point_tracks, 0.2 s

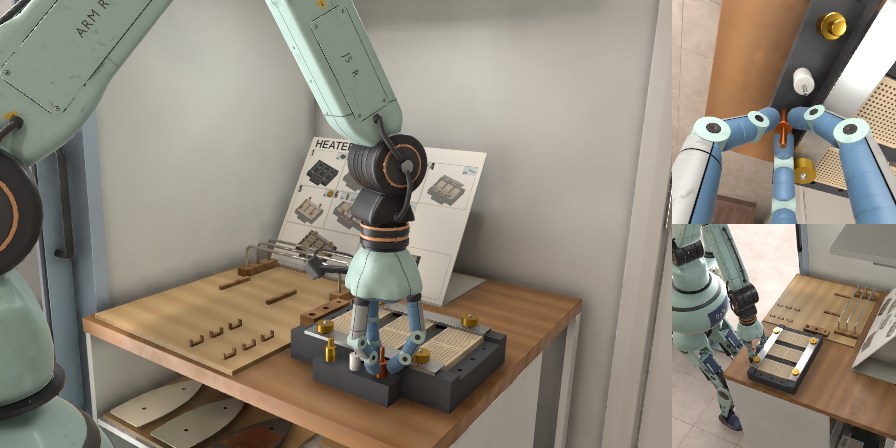R 57 173 784, -1 98 21, 70 -14 70, 10, tips 0 -13 146, 11 6 146, -12 7 146. Base. Camera 405, 2 -97 -24
0: (382.7, 268.1, 0.759)
1: (372.3, 362.8, 0.774)
2: (387.8, 355.7, 0.795)
3: (0.000, -0.013, 0.146)
4: (0.011, 0.006, 0.146)
5: (-0.012, 0.007, 0.146)
base: (0.000, 0.000, 0.000)

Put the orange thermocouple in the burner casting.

0: (382.5, 268.5, 0.759)
1: (371.8, 363.4, 0.773)
2: (388.3, 355.8, 0.796)
3: (0.000, -0.015, 0.146)
4: (0.013, 0.008, 0.146)
5: (-0.014, 0.009, 0.146)
